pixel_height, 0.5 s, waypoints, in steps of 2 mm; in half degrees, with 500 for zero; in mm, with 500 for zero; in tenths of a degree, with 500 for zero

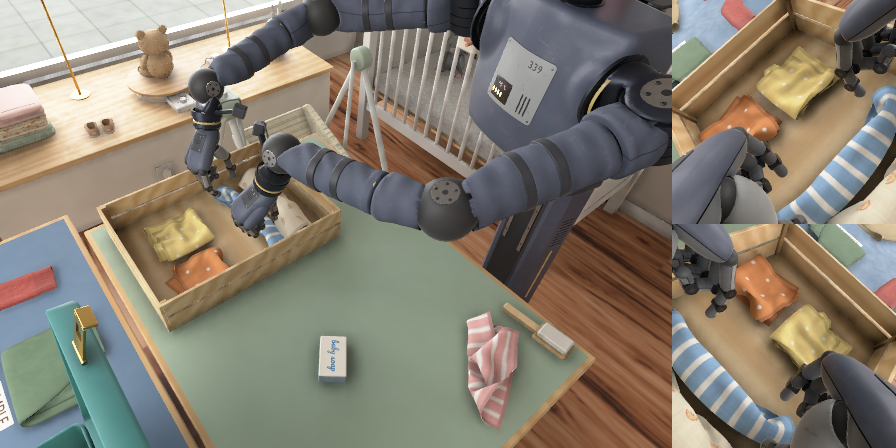R -235 729 818, 31 94 14, -52 30 -80, 27, tips 15 18 124, 15 76 125, 6 44 74, -10 40 66, -21 40 59. L -137 728 694, 20 94 28, 89 -30 35, 26, tips 15 -18 124, 15 -75 125, 7 -44 75, -10 -40 66, -21 -39 60. Base. Camera 1604, 2 72 69, 100 -3 0

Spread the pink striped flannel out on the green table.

R212126515494500507500t500500500i500500500m500500500r500500500l499500500 L252165515494500507500t500500500i500500500m500500500r500500500l500500499 B500500500
